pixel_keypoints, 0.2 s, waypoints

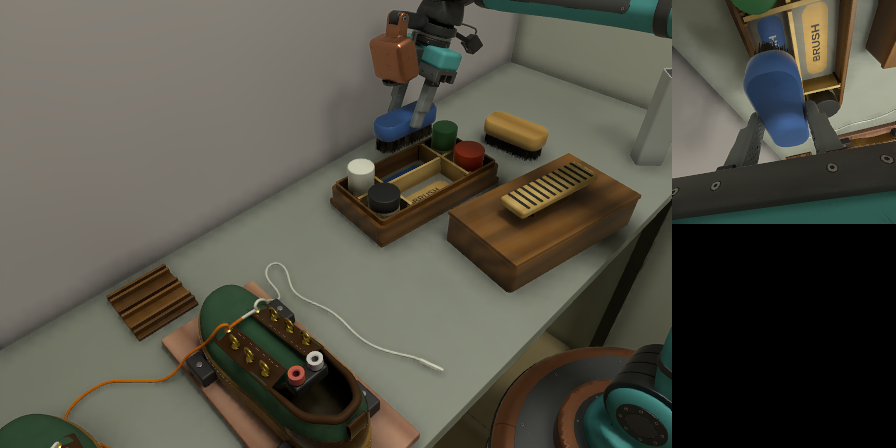R 119 -187 915, -26 85 47, 59 52 -62, 46. Camera 629, -4 -74 -67

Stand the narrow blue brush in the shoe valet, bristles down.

R593238506557331505580353509
